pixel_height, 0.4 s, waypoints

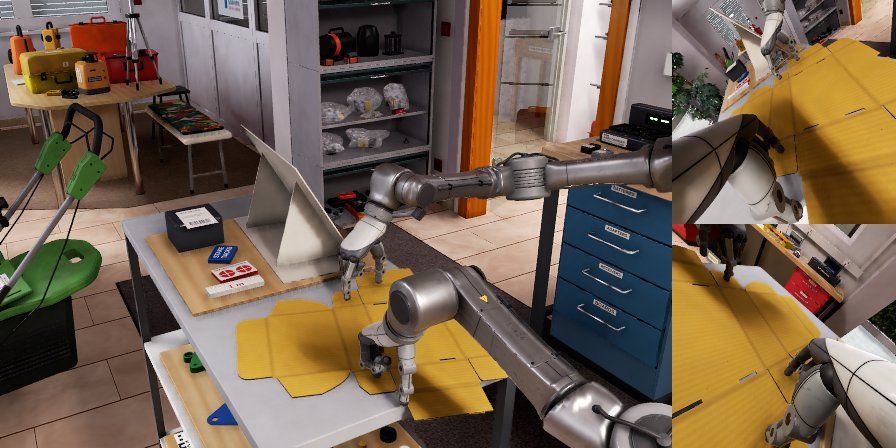R 47 670 1227, 6 100 4, -79 7 -61, 50, tips 11 6 134, 16 98 135, 7 47 80, -11 44 71. L 78 671 890, 3 100 -5, 49 -6 -87, 49, tips 11 -5 133, 16 -94 136, 7 -47 80, -11 -43 72. Base. Camera 692, -1 39 92, 100 2 0

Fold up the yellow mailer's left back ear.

R364286018500500500501t500499500i500499500r500499500 L389383018499500499503t500500500i500493499m500500499r500500500 B500500500
